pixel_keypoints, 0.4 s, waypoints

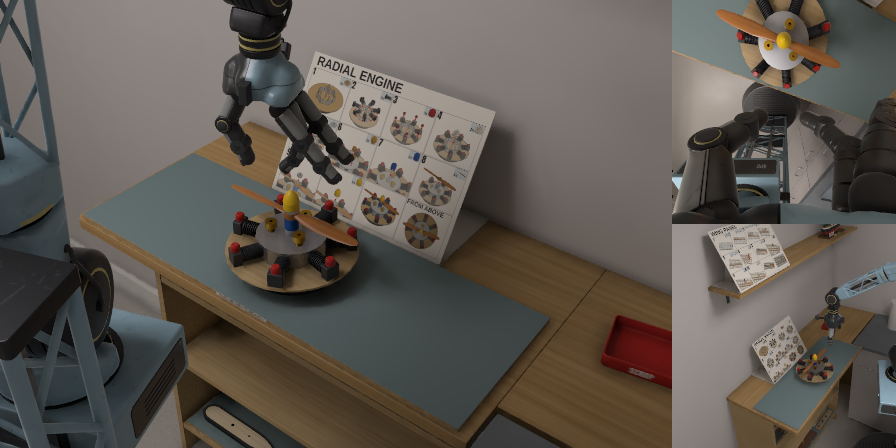R -107 -105 1233, 0 80 60, 94 21 -28, 42, tips 0 -33 176, 30 119 162, 0 31 178, -30 121 160. Base. Camera 1844, 1 -81 -59

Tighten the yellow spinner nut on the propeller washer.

R421290483407394480443401486t500500500i500503498m500500500r500505496 B500500500
